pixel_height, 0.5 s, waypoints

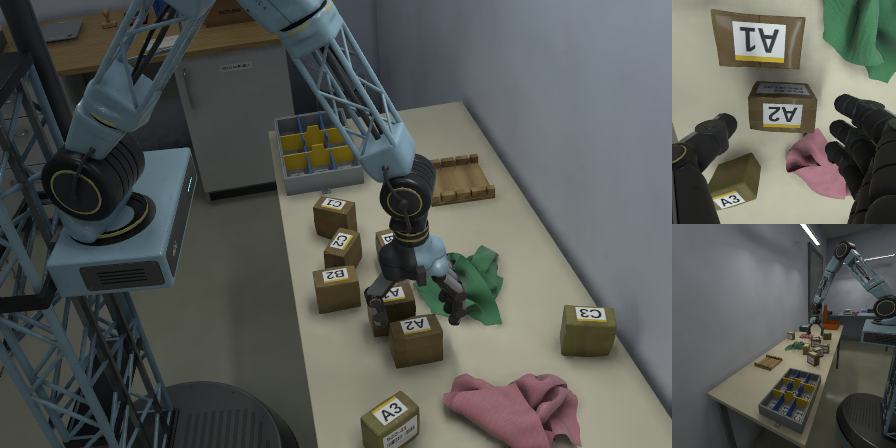R 65 898 881, 2 100 0, 99 -2 17, 104, tips 0 -65 176, 30 62 178, 0 63 178, -30 63 178. Camera 1019, -5 61 79, 100 9 0

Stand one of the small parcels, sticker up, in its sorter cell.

R415323084500500500499t500500500i500501500m500500500r500500500
